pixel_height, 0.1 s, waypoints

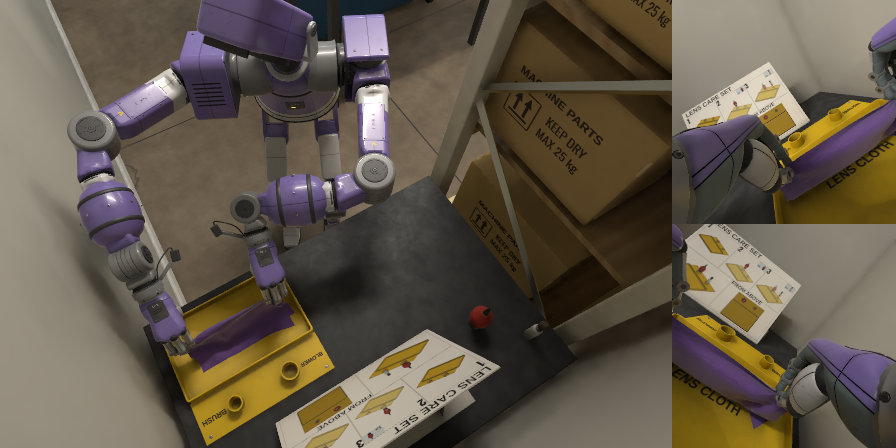R -341 1020 214, 15 95 -28, 48 -32 -82, 0, tips 16 44 122, 20 56 124, 4 56 124, -12 53 122. L -165 1020 319, 4 95 -32, -41 31 86, 0, tips 17 -42 122, 21 -57 125, 4 -57 125, -12 -53 122. Base. Camera 1110, -1 90 45, 100 1 0

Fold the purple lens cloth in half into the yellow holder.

R187346120501500499500t500505498i500496498m500499499r500502500 L270299120497500500500t500494498i500507497m501502498r500499500 B500500500
